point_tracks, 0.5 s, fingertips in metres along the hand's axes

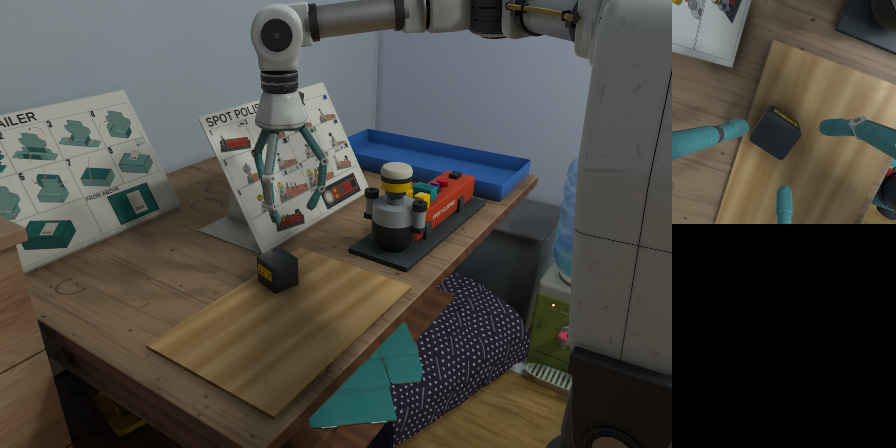R -89 -32 968, 0 90 44, 70 31 -64, 76, tips 0 -45 200, 38 22 200, -38 22 200. Base. Camera 1297, 0 -90 -44
0: (281.2, 139.1, 0.915)
1: (267.2, 197.4, 0.998)
2: (302.3, 213.2, 0.937)
3 thumb: (0.000, -0.045, 0.200)
4 index: (0.038, 0.022, 0.200)
5 middle: (-0.038, 0.022, 0.200)
base: (0.000, 0.000, 0.000)

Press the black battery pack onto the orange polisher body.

0: (272.3, 178.1, 0.928)
1: (260.1, 231.7, 1.014)
2: (291.3, 251.1, 0.948)
4 index: (0.038, 0.023, 0.200)
5 middle: (-0.038, 0.023, 0.200)
